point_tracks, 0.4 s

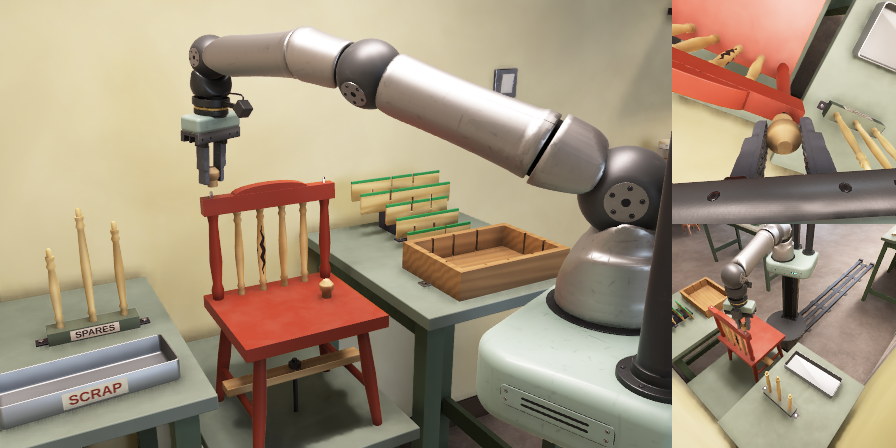R -239 -92 1216, -6 94 34, -56 25 -79, 28. Base. Camera 585, -1 -95 -30
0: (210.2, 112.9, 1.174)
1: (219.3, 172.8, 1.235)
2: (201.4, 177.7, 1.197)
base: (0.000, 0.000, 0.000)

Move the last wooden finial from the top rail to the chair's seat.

0: (233.6, 115.2, 1.136)
1: (240.8, 177.1, 1.195)
2: (225.2, 181.7, 1.161)
